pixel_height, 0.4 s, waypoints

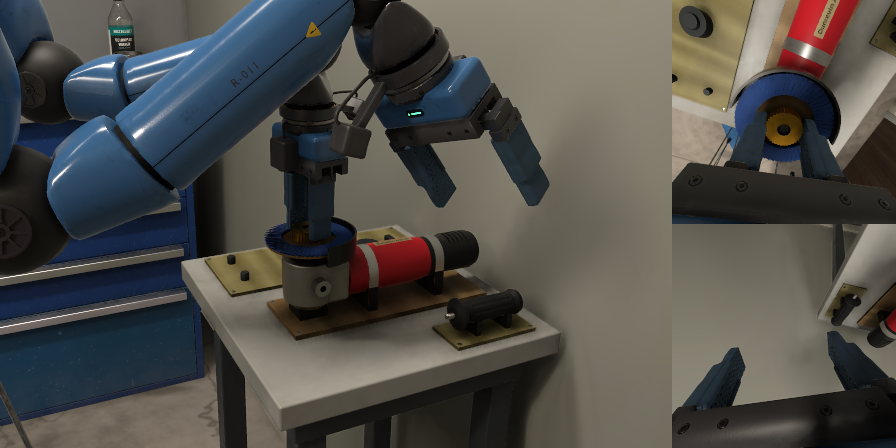R 140 202 617, 55 82 17, -65 28 71, 94. L -29 322 827, 0 100 1, 60 0 -80, 39. Base. Camera 449, 1 36 93, 100 -2 0

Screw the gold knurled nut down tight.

R484186247 L307223127500559500510 B500500500
